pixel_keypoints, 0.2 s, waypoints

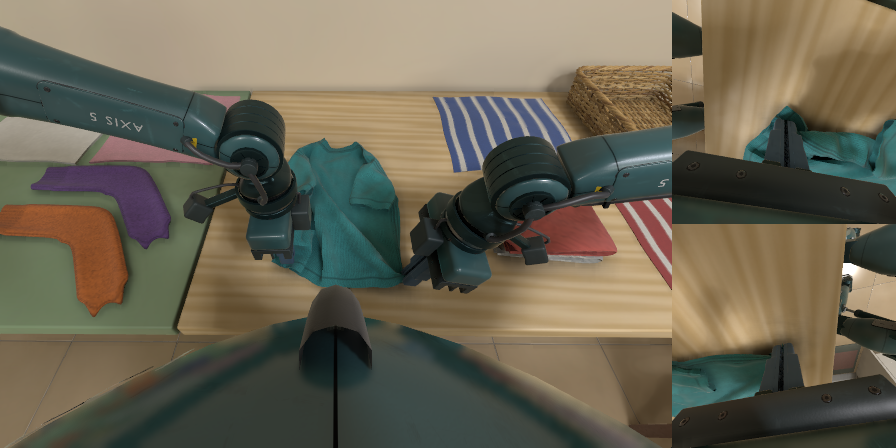R 110 74 454, -31 55 78, 0 82 -58, 3. L -74 45 478, 4 61 79, -1 -79 61, 3. Base. Head 0 52. Camera 428, 0 -62 -79

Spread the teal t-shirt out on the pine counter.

R626508500573562503576587497 L435465506451533508450555502 E501500
